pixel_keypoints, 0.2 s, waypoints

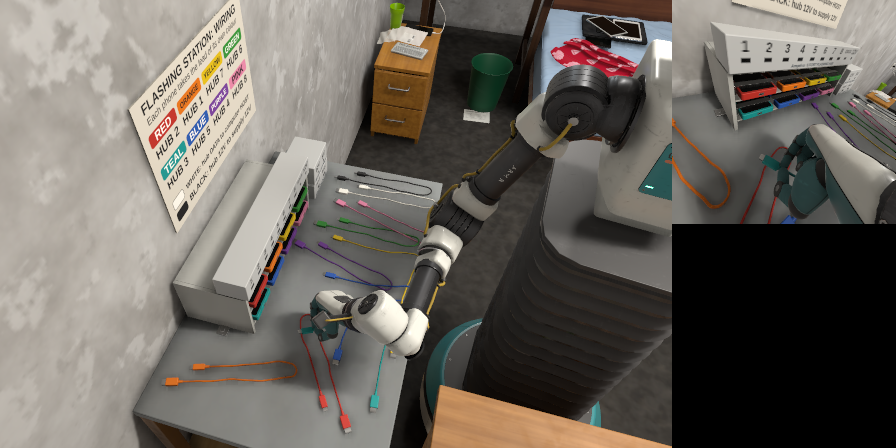R -43 222 1032, -37 70 61, -34 -71 61, 0, tips 17 38 107, 19 52 109, 7 45 62, -10 43 56, -22 42 51. Base. Camera 1768, 0 -65 -76

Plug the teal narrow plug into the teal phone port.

R490601505469652513469640513t503520486i505481484m500500500r500500500l500500500 B500500500
